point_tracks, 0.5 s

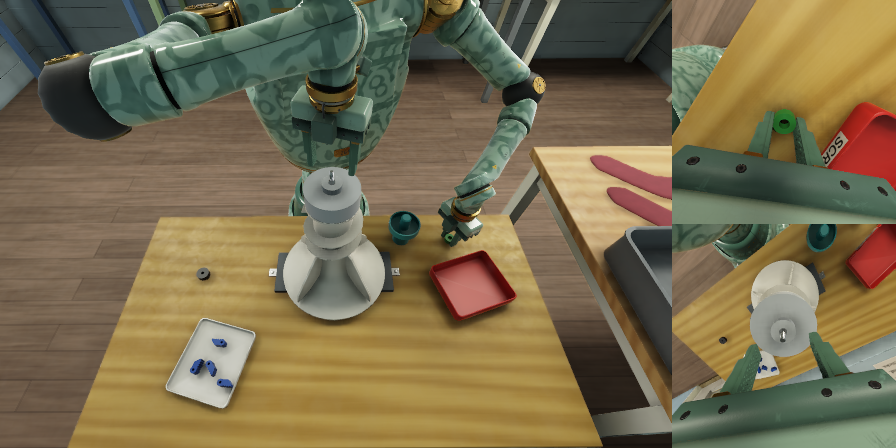R -7 -106 546, -1 58 81, 95 26 -18, 63. L 331 40 924, 1 57 82, 49 71 -51, 26. Base. Camera 794, -1 -59 -81
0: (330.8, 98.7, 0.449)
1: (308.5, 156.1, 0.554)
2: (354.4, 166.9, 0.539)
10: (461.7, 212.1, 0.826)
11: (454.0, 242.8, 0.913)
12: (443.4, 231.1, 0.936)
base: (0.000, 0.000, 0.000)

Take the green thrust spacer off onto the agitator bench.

0: (330.6, 101.0, 0.452)
1: (308.6, 157.6, 0.557)
2: (354.2, 168.3, 0.542)
10: (460.3, 214.0, 0.833)
11: (451.7, 243.1, 0.922)
12: (443.4, 234.0, 0.940)
